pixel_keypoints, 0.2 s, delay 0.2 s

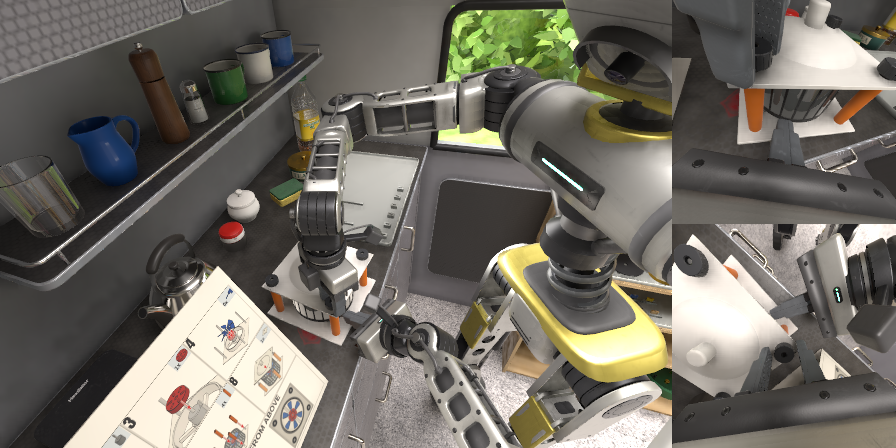R -7 141 630, 8 75 66, 56 52 -65, 35. L 30 192 705, -57 1 82, 71 -50 50, 0. Base. Camera 1491, -8 -75 -66

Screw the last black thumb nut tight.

R488546500492608482498618519 L555665508518639508511649508 B500500500
